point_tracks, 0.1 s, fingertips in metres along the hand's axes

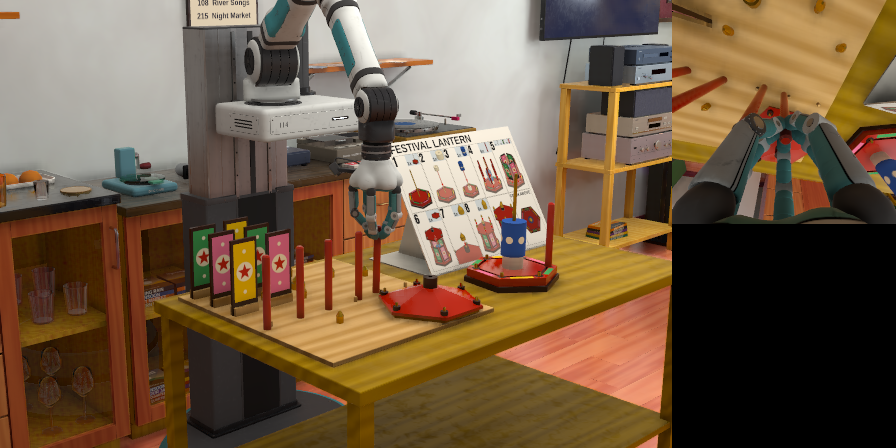R 81 15 1880, 1 97 24, 100 -2 5, 10, tips 0 -9 146, 11 -3 146, 9 12 146, -9 12 146, -10 -4 146. Base. Camera 605, 0 -97 -24
0: (375.3, 171.5, 1.852)
1: (367.8, 230.4, 1.880)
2: (382.4, 230.1, 1.881)
3 thumb: (0.000, -0.009, 0.146)
4 index: (0.011, -0.003, 0.146)
5 middle: (0.009, 0.012, 0.146)
6 ring: (-0.009, 0.012, 0.146)
7 little: (-0.010, -0.004, 0.146)
base: (0.000, 0.000, 0.000)

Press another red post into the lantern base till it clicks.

0: (377.6, 162.3, 1.850)
1: (369.8, 221.3, 1.878)
2: (385.0, 221.0, 1.880)
3 thumb: (0.000, 0.011, 0.132)
4 index: (-0.018, 0.006, 0.124)
5 middle: (-0.009, -0.012, 0.125)
6 ring: (0.009, -0.012, 0.125)
7 little: (0.017, 0.006, 0.125)
